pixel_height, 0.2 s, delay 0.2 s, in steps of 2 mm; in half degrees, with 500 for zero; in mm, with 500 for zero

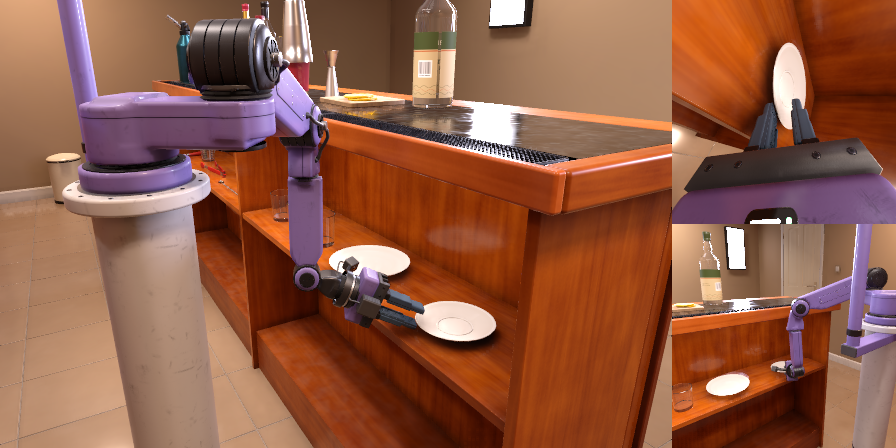R 137 472 842, 91 41 3, 41 -91 0, 24. Camera 1126, -1 32 95, 100 2 0

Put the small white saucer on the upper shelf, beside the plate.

R387293350500501504540
